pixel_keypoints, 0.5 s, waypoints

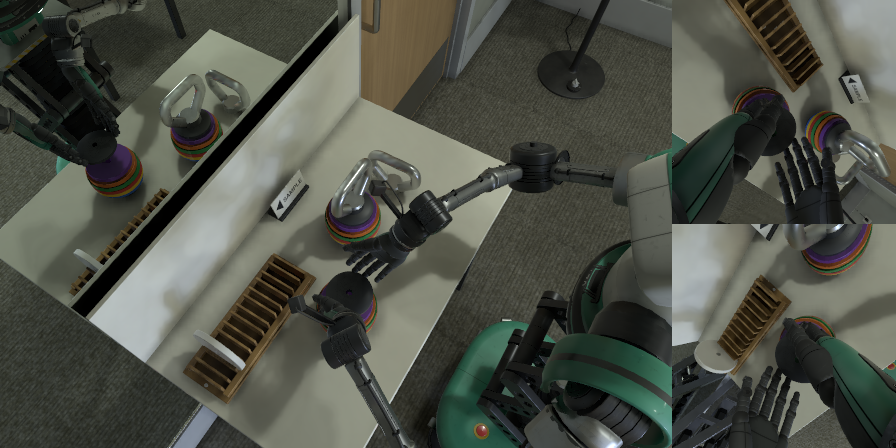R 28 114 1067, -64 77 1, -5 -5 100, 29, tips 56 104 74, 27 143 97, 5 153 102, -18 147 95, -40 122 85. L 34 114 1066, 39 -65 65, 42 -51 -75, 30, tips 55 -104 74, 27 -143 97, 5 -154 101, -18 -145 97, -40 -120 89. Base. Camera 1240, -4 -49 -87

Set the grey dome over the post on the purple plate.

R544530511508599505506597491t500500500i500500500m494474521r505471523l500500500 L495643528523567520516576512t500500500i500500500m496529522r509526520l499497496 B500500500
